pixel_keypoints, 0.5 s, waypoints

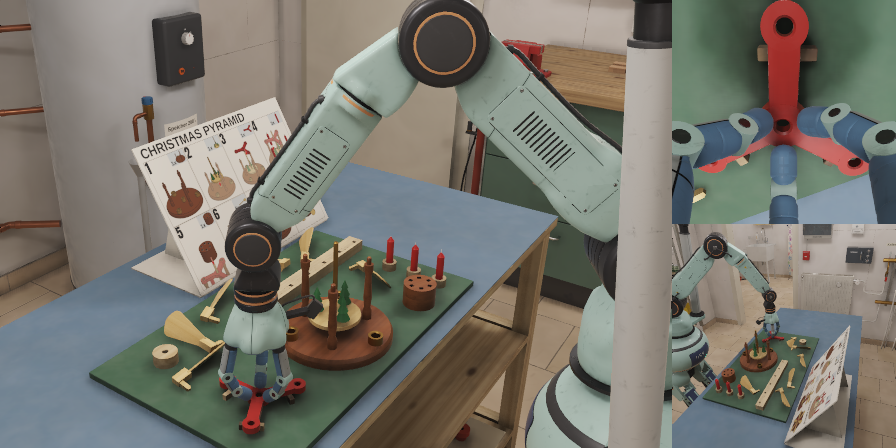R -114 241 1079, -3 89 45, -6 44 -89, 19, tips 0 -17 146, 16 9 146, -15 9 146. Base. Camera 738, 2 -90 -44

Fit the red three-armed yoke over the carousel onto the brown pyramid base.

R420625493423721487420736499t500510495i486492493m513493493 B500500500
